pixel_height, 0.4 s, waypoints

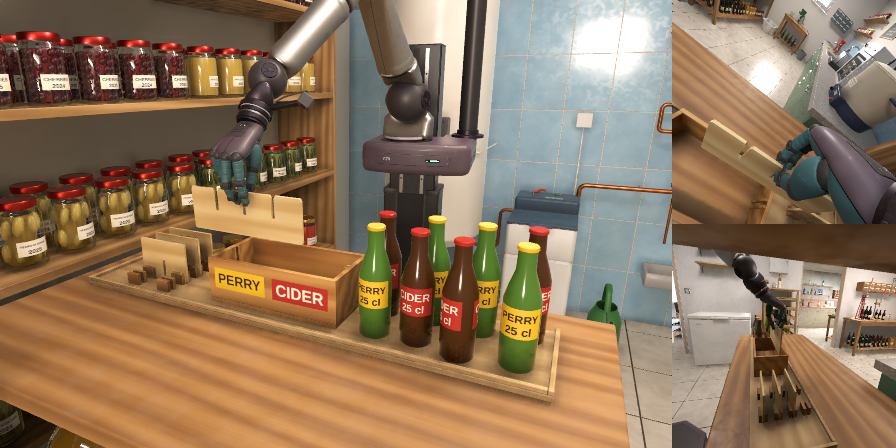R -169 204 865, 0 100 -1, -45 -1 -90, 0, tips 15 39 124, 24 53 126, 6 54 125, -10 43 56, -22 42 51. Camera 410, 0 28 96, 100 0 0

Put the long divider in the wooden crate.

R286207190500500500500t502515495i498493497m500494497r500500500l500500500
